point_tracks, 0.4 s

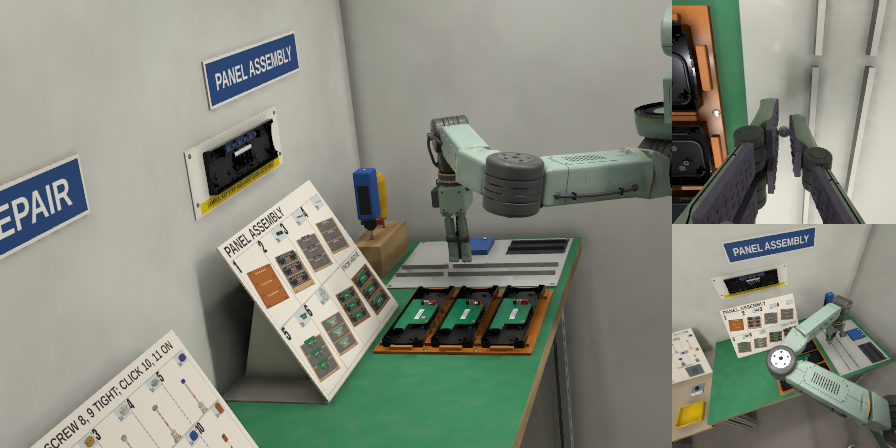R 253 57 2061, 12 95 28, 32 -31 90, 8. Base. Camera 694, -13 -96 -27
0: (454.9, 194.4, 2.027)
1: (458.6, 253.6, 2.048)
2: (461.5, 249.0, 2.074)
base: (0.000, 0.000, 0.000)

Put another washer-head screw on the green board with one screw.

0: (455.1, 207.1, 1.930)
1: (459.7, 269.0, 1.951)
2: (462.4, 264.6, 1.974)
